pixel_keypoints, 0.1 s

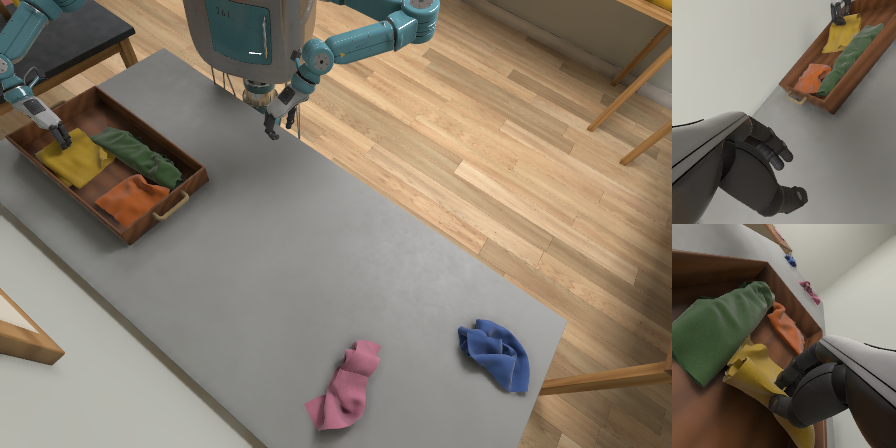R -808 -241 1078, -9 61 79, 80 52 -31, 1, tips 15 41 122, 21 57 125, 4 57 124. L -153 -265 1015, -11 47 87, 74 -55 39, 34, tips 15 -23 125, 21 -72 126, 4 -71 125. Base. Camera 1792, 12 -47 -87

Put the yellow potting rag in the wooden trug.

R206325506227376503229378506t501510496i499493498m500497499 L444307500453350502436364498t500500500 B500500500
